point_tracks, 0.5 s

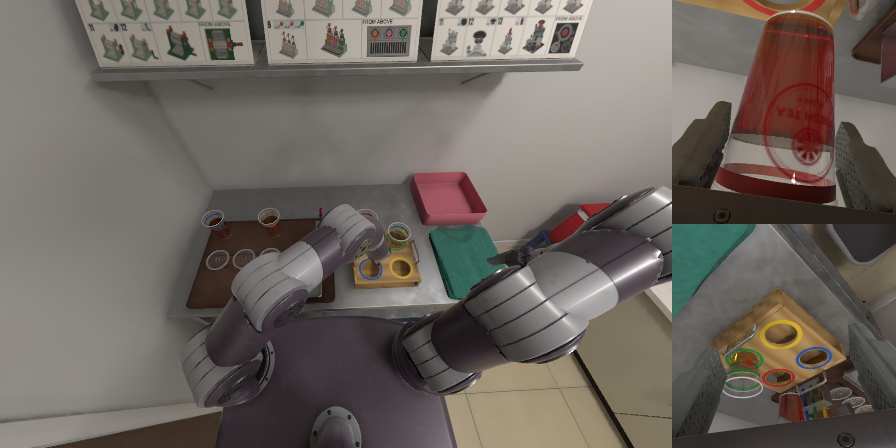R 456 151 657, -32 41 86, -49 70 -52, 94. L 114 17 880, -5 -27 96, -100 6 -3, 78. Base. Camera 929, 0 -59 -81
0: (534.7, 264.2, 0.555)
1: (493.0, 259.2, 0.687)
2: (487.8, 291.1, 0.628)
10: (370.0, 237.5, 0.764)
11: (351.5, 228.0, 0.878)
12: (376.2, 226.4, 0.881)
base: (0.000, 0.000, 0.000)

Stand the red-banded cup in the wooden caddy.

0: (534.7, 264.3, 0.554)
1: (492.9, 259.3, 0.687)
2: (487.7, 291.2, 0.628)
10: (374.4, 242.5, 0.823)
11: (357.4, 232.7, 0.937)
12: (379.5, 231.5, 0.939)
